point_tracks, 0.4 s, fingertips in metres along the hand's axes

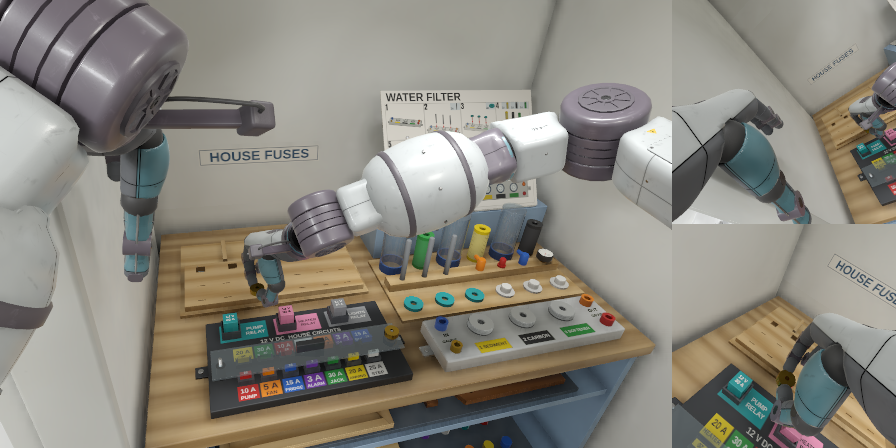R -147 128 851, -22 84 49, -49 -53 69, 9, tips 24 36 133, 27 77 135, 9 55 79. L -207 -14 459, -26 72 65, 32 70 -64, 119, tips 22 14 152, 30 -130 154, 6 -130 154. Base. Camera 650, 7 -85 -52
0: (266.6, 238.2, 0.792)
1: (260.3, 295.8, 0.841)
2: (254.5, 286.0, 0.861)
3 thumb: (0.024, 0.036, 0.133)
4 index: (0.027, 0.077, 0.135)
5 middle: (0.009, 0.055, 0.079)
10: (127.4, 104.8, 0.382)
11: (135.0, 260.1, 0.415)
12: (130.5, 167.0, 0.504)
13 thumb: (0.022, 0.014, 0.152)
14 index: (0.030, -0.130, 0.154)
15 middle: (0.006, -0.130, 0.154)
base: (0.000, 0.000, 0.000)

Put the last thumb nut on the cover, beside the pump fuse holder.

0: (242.6, 268.9, 0.719)
1: (236.5, 329.0, 0.769)
2: (231.5, 321.4, 0.782)
3 thumb: (0.025, 0.040, 0.131)
4 index: (0.027, 0.072, 0.133)
10: (127.0, 104.8, 0.381)
11: (134.7, 260.2, 0.415)
12: (130.2, 167.0, 0.504)
